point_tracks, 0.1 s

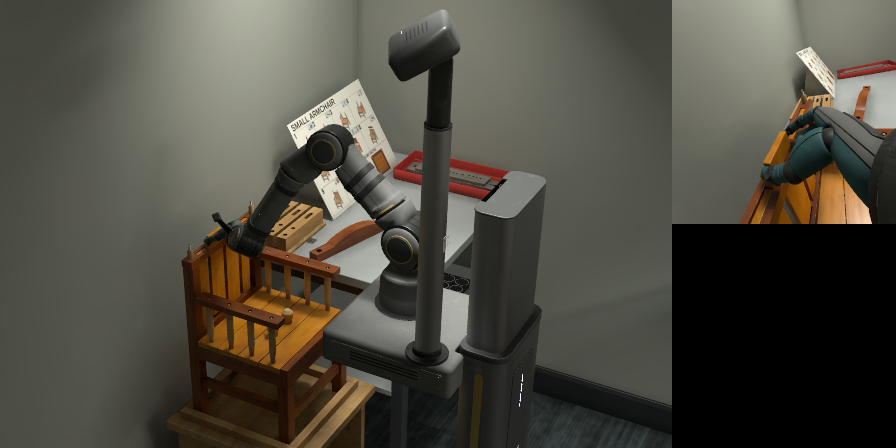R -297 26 2685, -77 21 61, 49 -41 77, 32, tips 12 9 104, 13 70 105, 5 38 53. Base. Camera 1782, 0 -88 -47
0: (249.2, 223.3, 2.612)
1: (208.0, 238.1, 2.665)
2: (220.3, 229.2, 2.705)
3: (0.012, 0.009, 0.104)
4: (0.013, 0.070, 0.105)
5: (0.005, 0.038, 0.053)
base: (0.000, 0.000, 0.000)

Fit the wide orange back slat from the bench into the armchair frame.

0: (249.1, 223.2, 2.613)
1: (209.6, 236.9, 2.672)
2: (218.4, 230.5, 2.700)
3: (0.013, 0.027, 0.101)
4: (0.014, 0.051, 0.103)
